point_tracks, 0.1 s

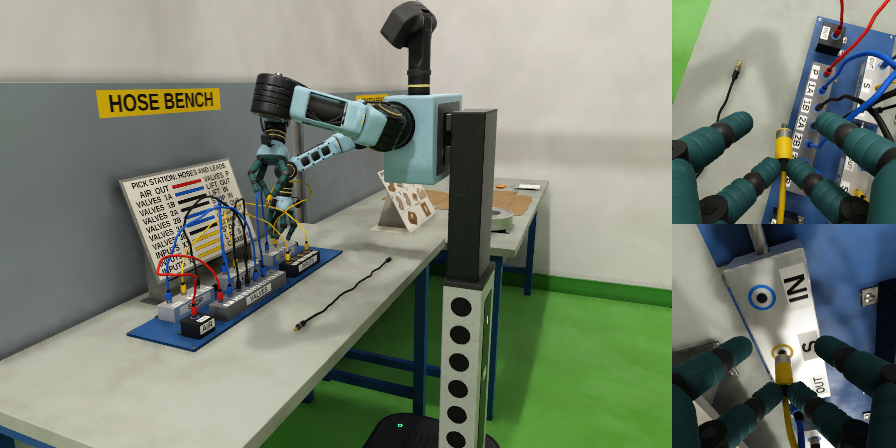R -196 38 1797, -11 99 5, 76 12 -64, 40, tips 19 -28 131, 19 28 131, -19 10 131, -19 -8 130. L -179 -92 1405, -7 96 -26, -98 -3 18, 40, tips 19 28 131, 19 -28 131, -19 -9 132, -19 9 131. Base. Camera 574, -2 -97 -25
0: (281.5, 199.2, 1.792)
1: (271.7, 232.9, 1.817)
2: (283.8, 235.2, 1.778)
3: (0.019, -0.028, 0.131)
4: (0.019, 0.028, 0.131)
5: (-0.019, 0.010, 0.131)
6: (-0.019, -0.008, 0.130)
10: (272.7, 147.2, 1.436)
11: (257.2, 188.6, 1.411)
12: (278.9, 188.9, 1.400)
13: (0.019, 0.028, 0.131)
14: (0.019, -0.028, 0.131)
15: (-0.019, -0.009, 0.132)
16: (-0.019, 0.009, 0.131)
base: (0.000, 0.000, 0.000)

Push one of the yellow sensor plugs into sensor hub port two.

0: (282.2, 200.1, 1.794)
1: (272.3, 233.7, 1.820)
2: (284.4, 236.1, 1.782)
5: (-0.019, -0.007, 0.124)
6: (-0.019, 0.008, 0.122)
10: (272.6, 147.2, 1.436)
11: (257.1, 188.6, 1.411)
12: (278.8, 188.9, 1.400)
15: (-0.019, 0.007, 0.124)
16: (-0.019, -0.007, 0.124)
